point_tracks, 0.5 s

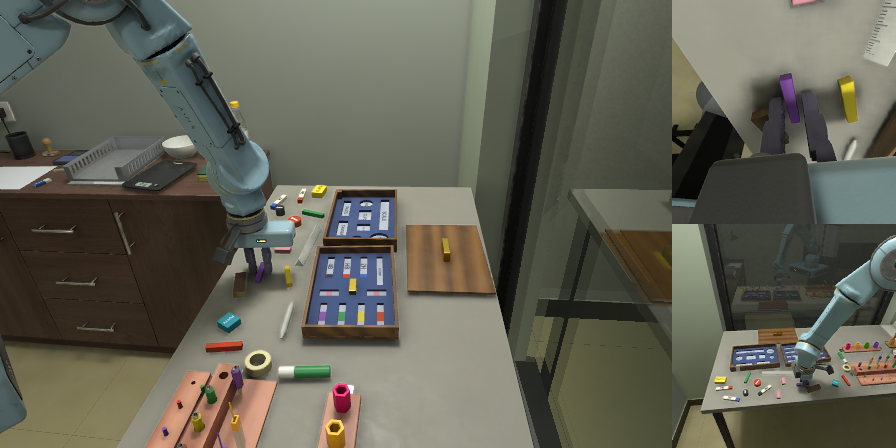R -146 79 821, 7 86 50, 100 -3 -9, 17. Camera 486, -6 -86 -50
0: (244.2, 208.2, 0.761)
1: (245.3, 266.2, 0.822)
2: (264.9, 265.9, 0.819)

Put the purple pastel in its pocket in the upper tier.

0: (244.2, 208.5, 0.761)
1: (247.8, 266.5, 0.822)
2: (262.5, 266.2, 0.820)
